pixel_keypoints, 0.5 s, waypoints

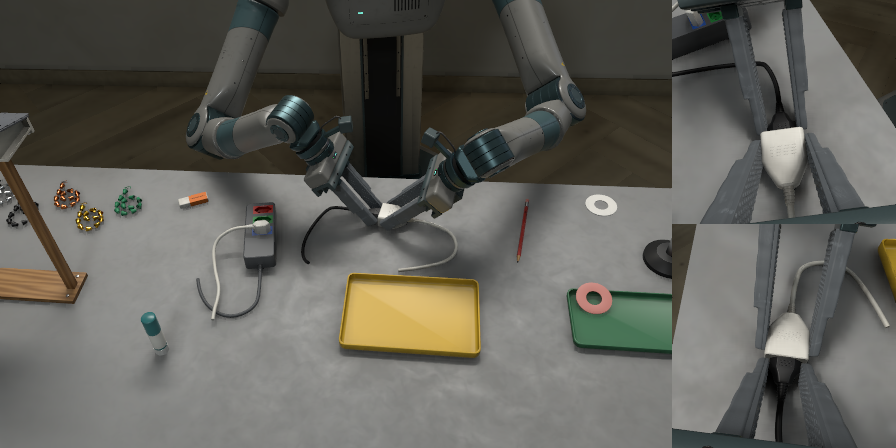R 73 -25 1355, 61 66 44, -29 70 -65, 34. L 111 -20 1343, -60 40 70, 29 -70 65, 45. Camera 979, -6 -69 -72

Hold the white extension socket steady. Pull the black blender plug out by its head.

R490417504527473496524483512 L598446499559470497553498501
